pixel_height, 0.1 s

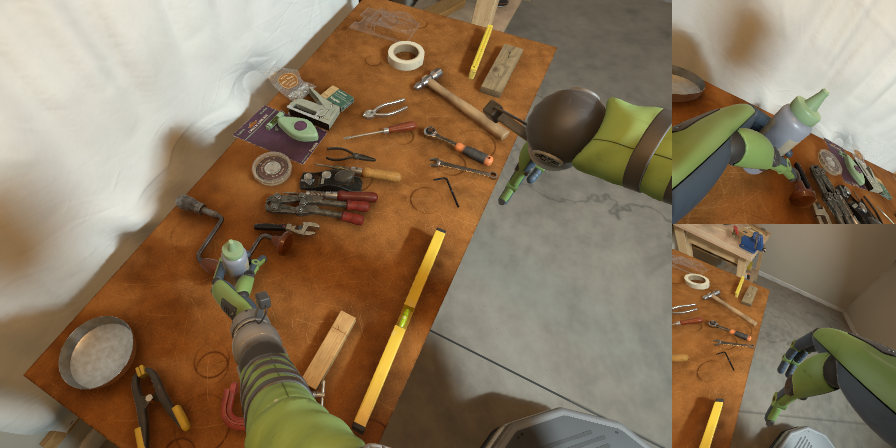R 281 565 421, -9 100 3, 70 4 71, 55, tips 16 6 146, 23 76 144, 6 76 144. L -183 745 381, 22 45 86, 97 0 -24, 12, tips 14 -31 149, 23 -60 141, 6 -56 141. Camera 862, -3 85 53, 100 3 0

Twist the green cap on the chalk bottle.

R508191290499503498499t500499500i500500500m500500500 L290258118500509499488t505469494i498518495m500504499
